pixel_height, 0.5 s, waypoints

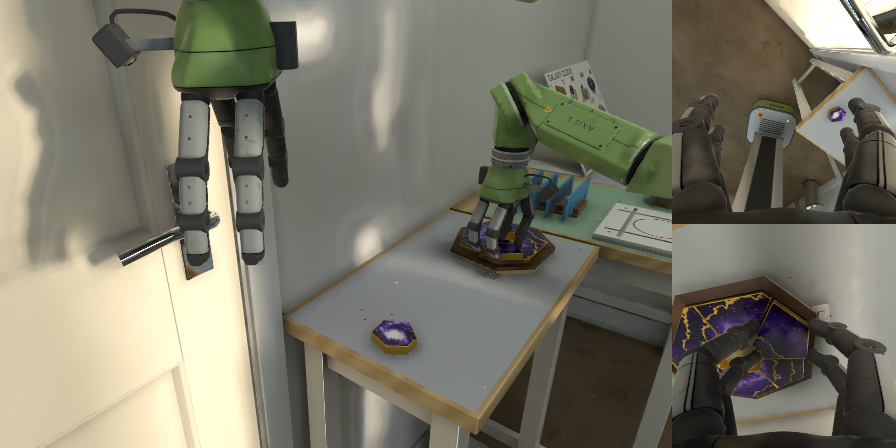R 286 392 770, 0 100 0, -79 0 -62, 48, tips 19 -32 146, 18 32 146, -18 33 147, -18 -33 146. L -76 140 356, 0 100 0, 2 0 100, 126, tips 18 74 147, 18 -74 147, -18 -74 147, -18 74 147. Base. Camera 432, -1 41 91, 100 2 0

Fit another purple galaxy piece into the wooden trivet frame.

R498244038500499500485t500503500i500495499m500495499r500505499 L244203292 B500500500
